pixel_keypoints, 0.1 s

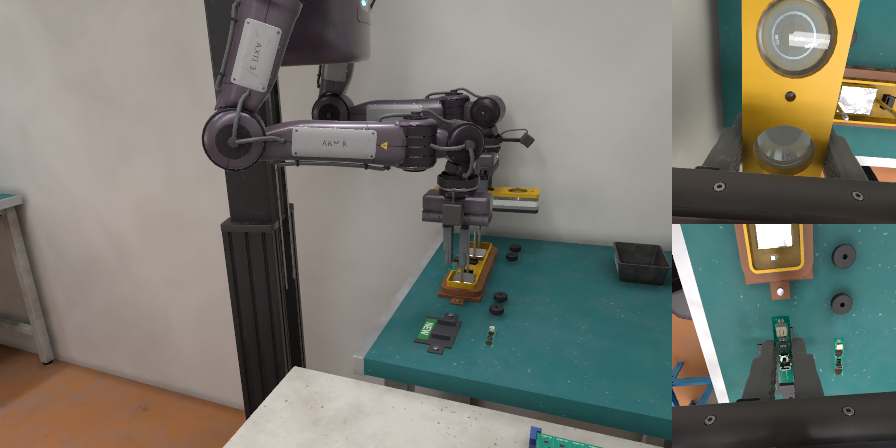R 212 63 888, 5 95 30, 91 8 -40, 13. L 348 -53 1179, 6 95 31, -41 30 -86, 56. Base. Camera 446, -5 -95 -31

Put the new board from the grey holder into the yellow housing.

R625443553616535551630537554 L648388500644469503649459496 B500500500
